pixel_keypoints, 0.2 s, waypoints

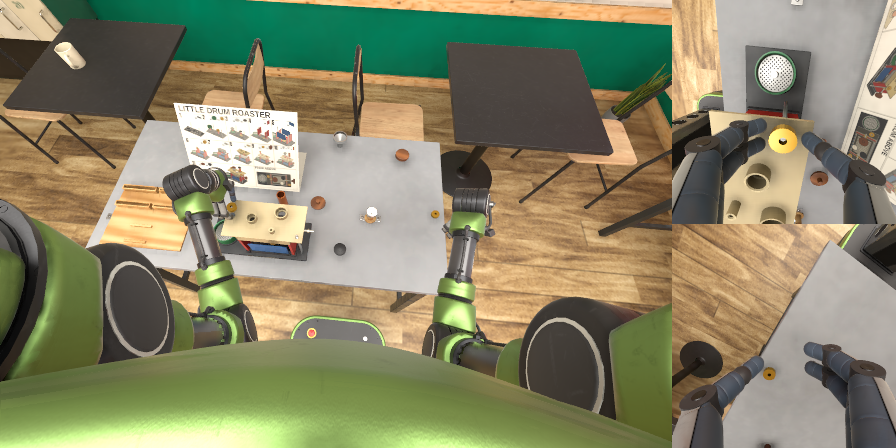R 386 10 897, 0 41 91, -86 46 -21, 43, tips 0 -31 146, 12 30 147, -12 30 147. L -327 -56 873, 2 44 90, 10 -90 43, 38, tips 0 28 145, 12 -27 147, -12 -27 147. Base. Camera 957, 0 -41 -91

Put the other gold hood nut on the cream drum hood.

R626460558618476555605495549t500500500i500500500m500500500 L379439500397458502392486498t500501500i500499500m500500500 B500500500
